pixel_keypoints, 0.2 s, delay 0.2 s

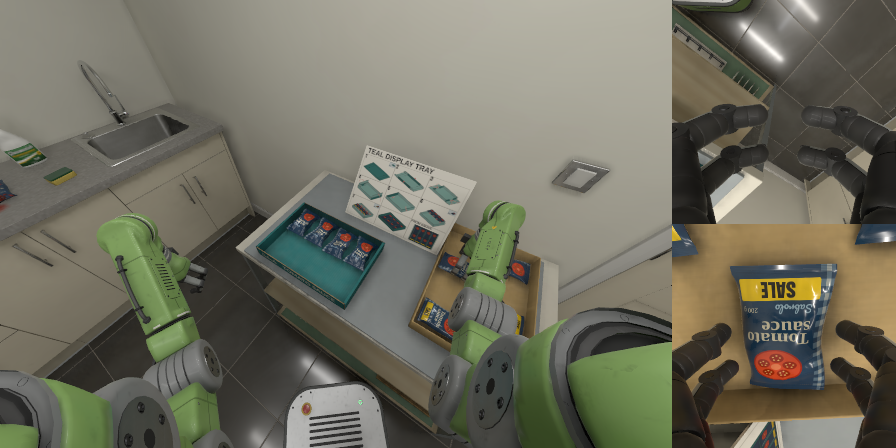R 454 143 800, 0 65 76, -59 61 -52, 87, tips 19 -52 146, 18 52 147, -18 51 147, -18 -51 146. L -430 185 658, 0 65 76, -100 7 -6, 24, tips 19 20 131, 18 -20 131, -18 -20 131, -18 19 130. Base. Camera 756, 0 -65 -76

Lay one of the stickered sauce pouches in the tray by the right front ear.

R639535523627546523618581518t500500500i500500500m500500500r500499500 L330562500344593499363591500t500500500i500500500m500500500r500500501 B500500500
